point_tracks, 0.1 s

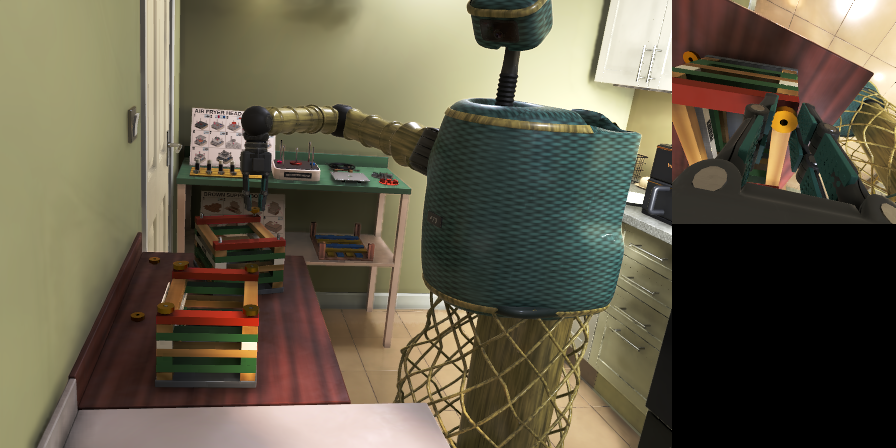R -230 -57 1684, -4 99 11, 96 0 29, 25. Base. Camera 626, 9 -95 -29
0: (254.8, 160.4, 1.671)
1: (245.8, 202.9, 1.678)
2: (261.7, 203.1, 1.691)
base: (0.000, 0.000, 0.000)

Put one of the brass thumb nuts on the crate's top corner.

0: (254.8, 161.1, 1.671)
1: (250.2, 203.6, 1.682)
2: (257.2, 203.7, 1.688)
